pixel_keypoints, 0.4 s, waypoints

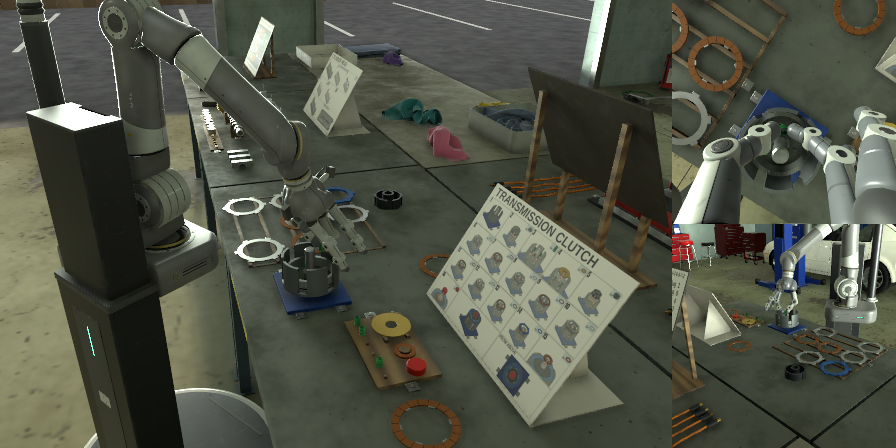R -35 41 1322, 24 73 64, 73 31 -61, 7, tips 0 -16 175, 30 100 175, 0 14 177, -30 96 176. Base. Camera 1601, 0 -89 -45

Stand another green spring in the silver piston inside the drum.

R469487514480542511486546515t500506498i500500500m500490496r500498501 B500500500
